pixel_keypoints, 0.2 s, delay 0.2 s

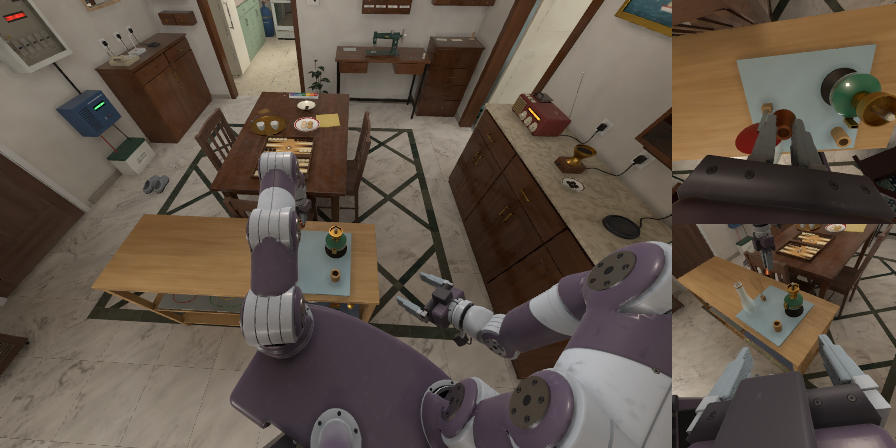R 219 185 634, -53 -18 83, 75 -55 36, 94. L -155 -18 986, -3 62 78, 94 29 -19, 23. Base. Camera 1007, 0 -59 -81

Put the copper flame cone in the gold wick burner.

R616627500 L482459468485491472482488469 B500500500
